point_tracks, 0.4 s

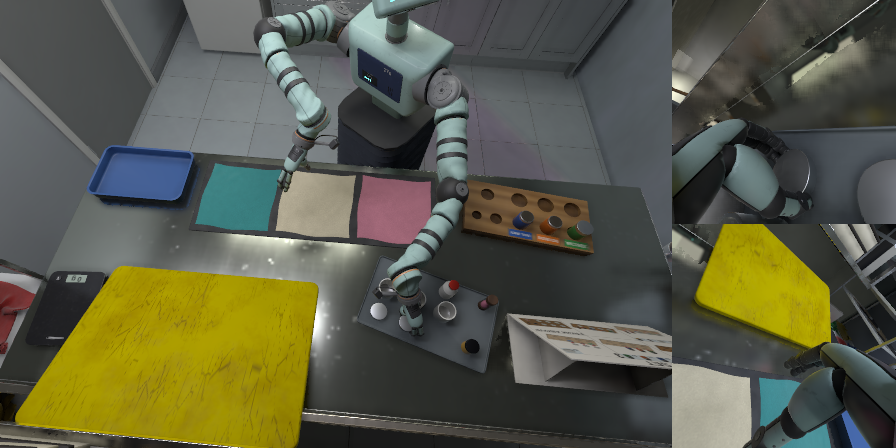R -118 -137 1024, -1 44 90, -68 65 -33, 81, tips 13 -10 103, 18 89 104, 3 90 105. L 212 293 1017, -1 44 90, -47 -79 38, 43, tips 12 -11 104, 18 -67 105, 3 -67 105. Base. Camera 1055, 1 -44 -90
0: (291.7, 152.2, 0.916)
1: (307.6, 167.0, 1.040)
2: (283.4, 187.6, 1.007)
3: (0.013, -0.010, 0.103)
4: (0.018, 0.089, 0.104)
5: (0.003, 0.090, 0.105)
10: (415.5, 313.3, 0.909)
11: (400.6, 312.2, 1.029)
12: (412.4, 331.4, 1.004)
13: (0.012, -0.011, 0.104)
14: (0.018, -0.067, 0.105)
15: (0.003, -0.067, 0.105)
base: (0.000, 0.000, 0.000)

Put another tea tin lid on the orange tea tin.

0: (291.8, 152.2, 0.916)
1: (307.6, 167.1, 1.040)
2: (283.5, 187.6, 1.007)
10: (419.7, 309.5, 0.864)
11: (405.1, 311.0, 0.981)
12: (414.6, 326.3, 0.963)
13: (0.014, -0.032, 0.100)
14: (0.017, -0.054, 0.103)
15: (0.004, -0.061, 0.104)
